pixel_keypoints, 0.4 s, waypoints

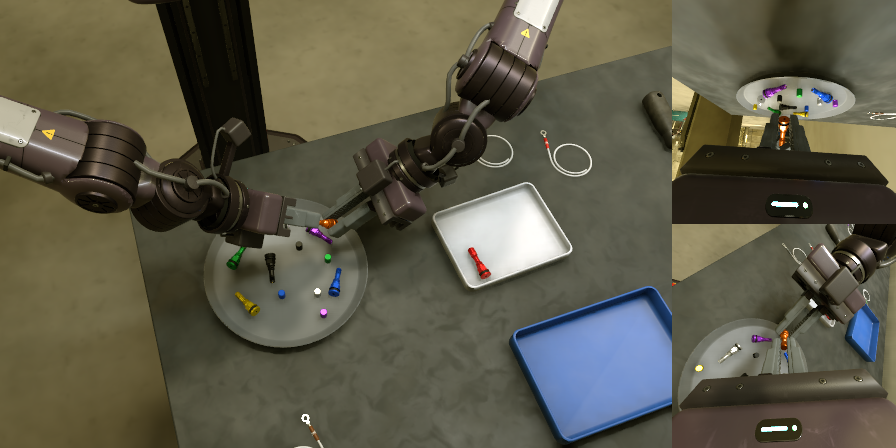R -40 -7 832, 68 11 72, 71 15 -69, 9. L 0 -2 866, -73 52 44, 32 83 -45, 15. Base. Camera 824, 1 -48 -88

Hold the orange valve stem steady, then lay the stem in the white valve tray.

R399474500468483493472502507 L565424499500505503496487495 B500500500
